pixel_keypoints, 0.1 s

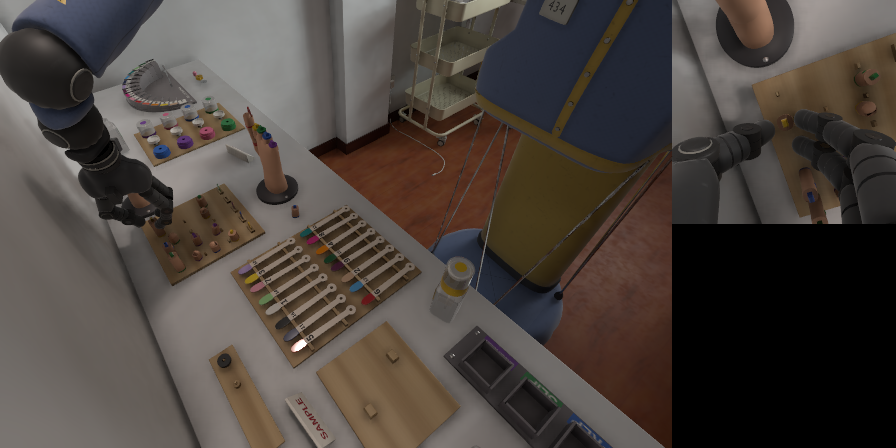R -395 -13 727, -5 51 86, 97 -19 17, 18, tips 0 -21 177, 15 20 178, -15 20 178. Base. Camera 1365, -5 -66 -75

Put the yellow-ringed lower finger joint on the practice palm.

R289445516304499513326493515t500500500i500500500m500499499 B500500500
